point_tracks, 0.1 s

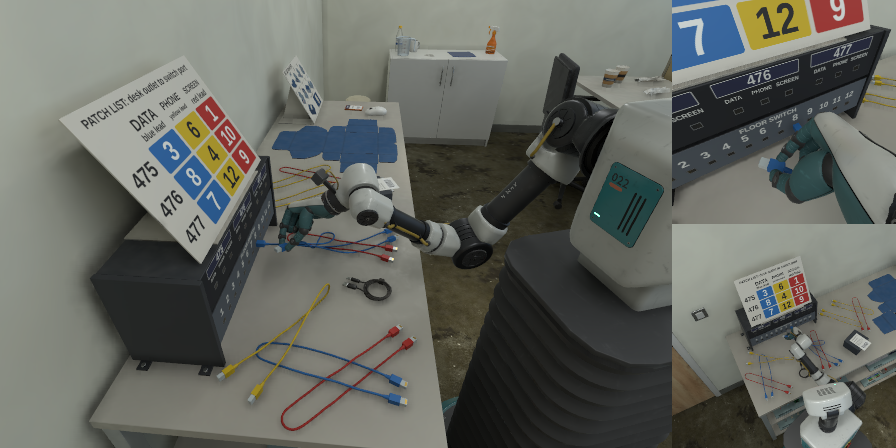R -115 44 865, -45 89 7, -67 -39 63, 3, tips 16 34 124, 16 57 125, 7 45 62, -11 43 56, -22 42 51. Base. Camera 683, 0 -81 -58
0: (308.4, 195.8, 0.856)
1: (288.1, 244.4, 0.857)
2: (282.3, 240.2, 0.872)
3: (0.016, 0.034, 0.124)
4: (0.016, 0.057, 0.125)
5: (0.007, 0.045, 0.062)
6: (-0.011, 0.043, 0.056)
7: (-0.022, 0.042, 0.051)
base: (0.000, 0.000, 0.000)

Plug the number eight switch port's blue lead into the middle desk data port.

0: (309.1, 194.1, 0.838)
1: (284.3, 241.1, 0.848)
2: (280.4, 236.9, 0.862)
3: (0.017, 0.044, 0.121)
4: (0.018, 0.046, 0.121)
6: (-0.011, 0.044, 0.055)
7: (-0.021, 0.041, 0.052)
